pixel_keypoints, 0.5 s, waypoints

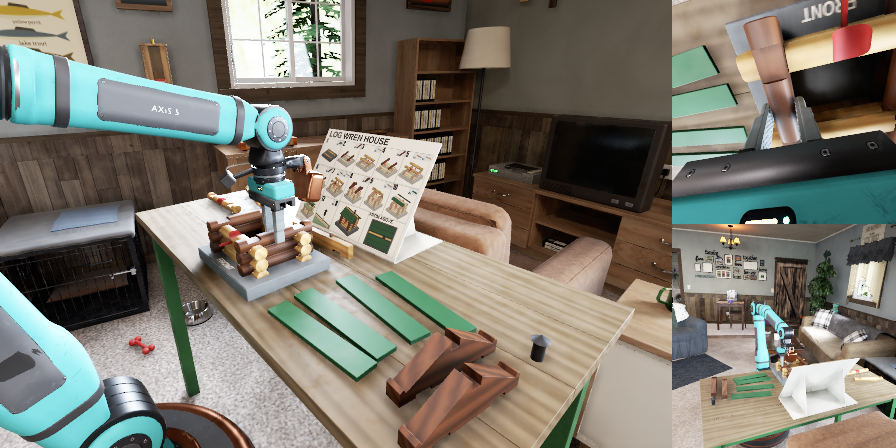R -132 22 778, 2 93 37, -64 -27 72, 28. Camera 405, -2 -93 -37

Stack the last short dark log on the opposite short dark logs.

R433434501446522494431508508
